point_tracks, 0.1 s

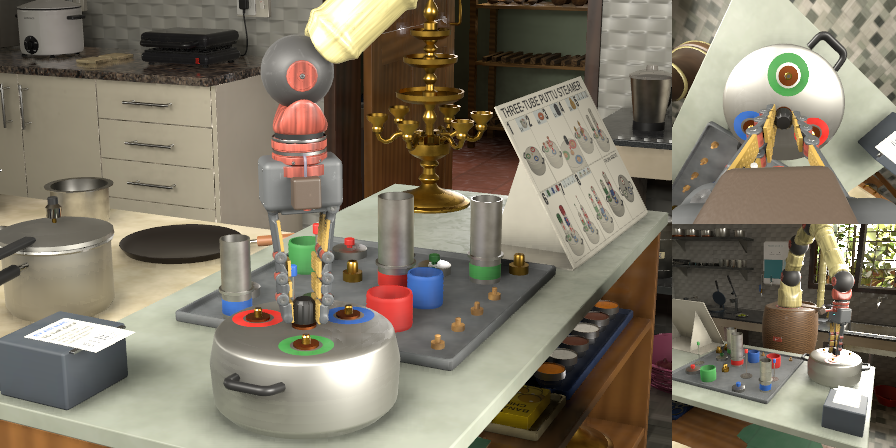R -39 95 1338, 2 96 26, -98 7 -20, 26. Base. Camera 571, -1 -96 -26
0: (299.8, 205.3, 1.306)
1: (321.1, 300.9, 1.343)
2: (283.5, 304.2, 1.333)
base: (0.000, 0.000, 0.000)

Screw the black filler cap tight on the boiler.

0: (299.4, 205.3, 1.306)
1: (319.3, 303.8, 1.332)
2: (286.7, 301.6, 1.343)
